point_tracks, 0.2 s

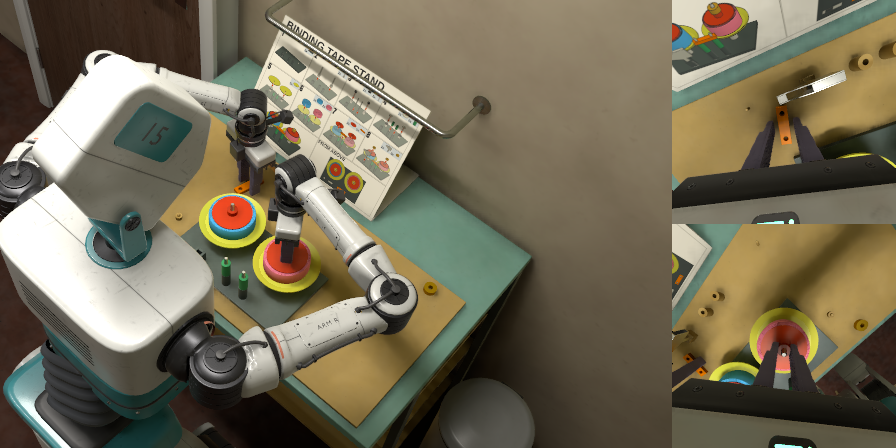R -101 57 1737, -10 57 81, -10 81 -58, 21. L -202 -95 1941, -11 57 82, 59 70 -41, 35. Base. Camera 1574, 11 -57 -82
0: (290.1, 217.3, 1.639)
1: (287.9, 242.4, 1.749)
2: (285.2, 258.7, 1.725)
10: (249.5, 149.1, 1.843)
11: (254.8, 190.1, 1.930)
12: (241.8, 174.0, 1.952)
base: (0.000, 0.000, 0.000)

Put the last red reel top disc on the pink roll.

0: (290.1, 217.7, 1.640)
1: (288.5, 240.0, 1.754)
2: (284.9, 261.9, 1.722)
10: (249.5, 149.3, 1.843)
11: (252.1, 187.0, 1.935)
12: (244.5, 177.5, 1.948)
